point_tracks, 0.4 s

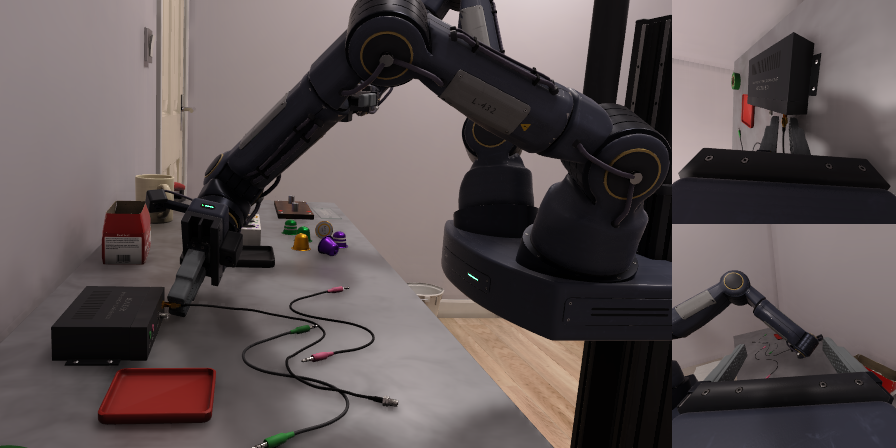R -13 -214 1067, -27 23 -93, -96 -11 25, 110. L -186 90 743, -18 68 -71, -13 70 70, 14. Camera 1058, 6 -98 -18
0: (345.5, 95.2, 1.179)
1: (364.5, 100.0, 1.050)
2: (291.6, 95.7, 1.083)
10: (210.9, 229.2, 0.828)
11: (179.5, 307.4, 0.755)
12: (178.0, 289.6, 0.731)

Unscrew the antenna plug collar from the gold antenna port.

0: (345.3, 95.3, 1.179)
1: (364.3, 100.1, 1.050)
2: (291.4, 95.6, 1.083)
10: (210.8, 229.4, 0.828)
11: (179.2, 304.6, 0.751)
12: (178.2, 293.1, 0.735)
